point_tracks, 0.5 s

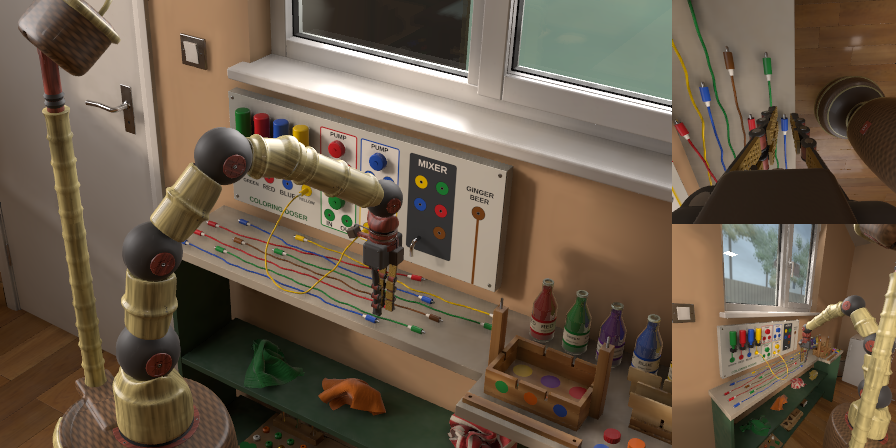R 104 185 2256, 0 87 50, -57 41 -71, 20. Base. Camera 1346, 0 -87 -50
0: (381.4, 259.0, 2.195)
1: (384.9, 299.1, 2.270)
2: (375.5, 307.3, 2.241)
base: (0.000, 0.000, 0.000)

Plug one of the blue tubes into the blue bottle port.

0: (369.7, 260.6, 2.218)
1: (373.6, 300.0, 2.293)
2: (364.1, 308.1, 2.265)
